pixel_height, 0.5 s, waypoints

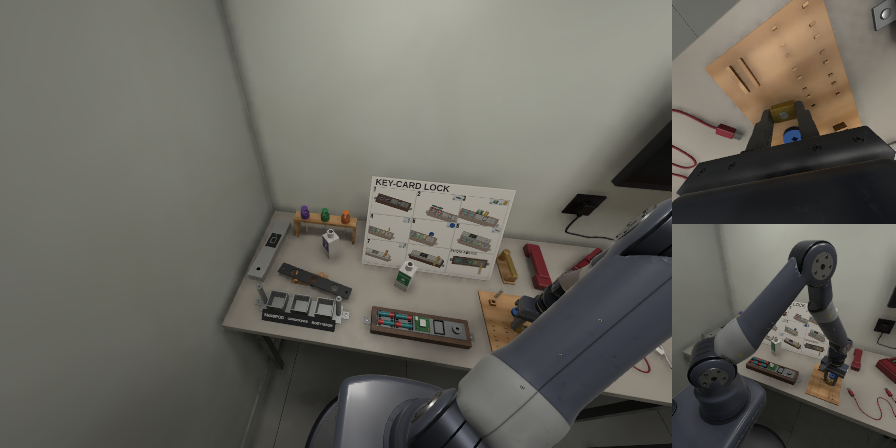R 537 741 278, 0 100 0, -92 0 39, 33. Base. Camera 768, 0 73 68, 100 0 0

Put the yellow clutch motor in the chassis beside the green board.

R524325041501501500467 B500500500
